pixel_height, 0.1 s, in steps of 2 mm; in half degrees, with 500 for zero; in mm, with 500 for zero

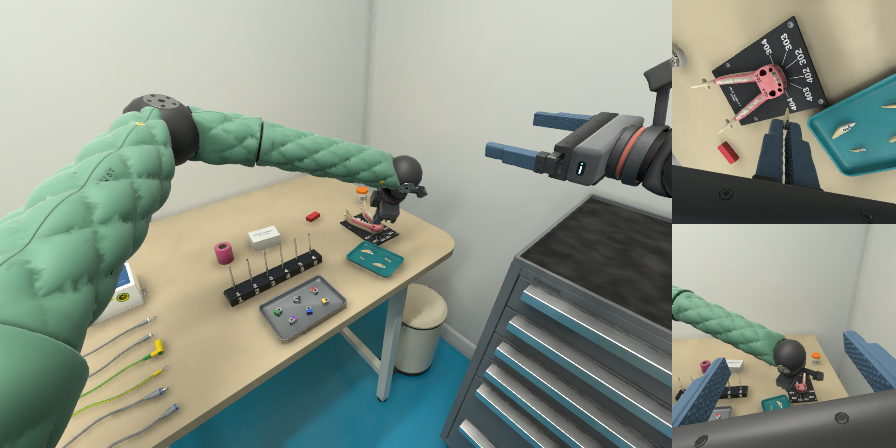R 277 136 453, -54 7 84, 81 -23 55, 110. L 120 475 752, -19 88 44, -6 43 -90, 5. Camera 1370, 0 55 84, 100 0 0

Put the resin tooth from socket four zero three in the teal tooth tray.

R519133617500500500500 L376222449507470476495
